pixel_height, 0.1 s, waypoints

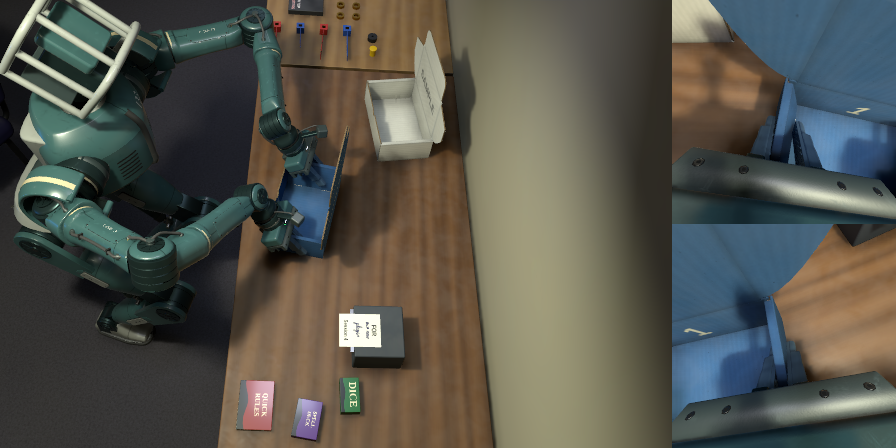R -4 1345 757, 55 83 -11, -19 0 -98, 9. L 41 1336 964, 56 82 -12, -19 -1 -98, 25. Base. Camera 1374, 5 85 52, 100 -6 0

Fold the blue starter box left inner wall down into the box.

R301246029499501500499 L320176032500501502492 B500500500
